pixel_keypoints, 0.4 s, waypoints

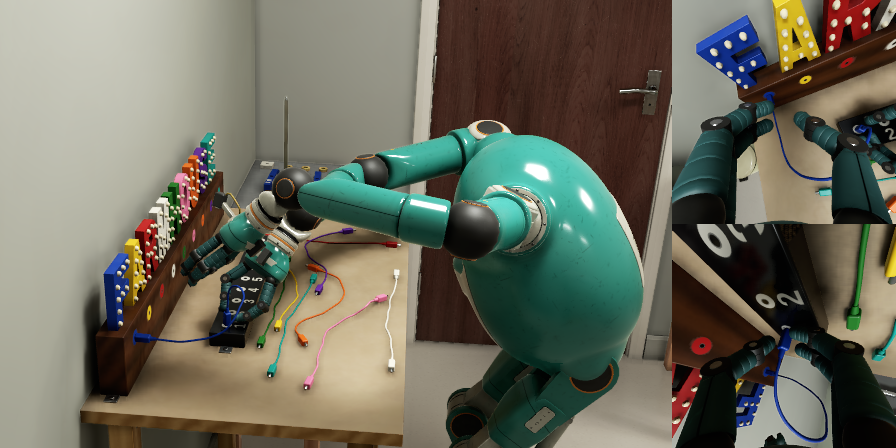R -198 166 1753, -58 80 -13, 79 53 -30, 18, tips 0 -18 145, 12 14 145, -12 20 147. L -240 85 1586, -73 61 31, 37 -3 93, 22, tips 0 20 145, 12 -19 147, -12 -19 146. Base. Camera 1744, 3 -92 -39

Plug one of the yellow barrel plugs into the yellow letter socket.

R434550500389616500406635499t500498501i500507502m500500500 L411504502370566502357570499t500500500i500500500m500500500 B500500500
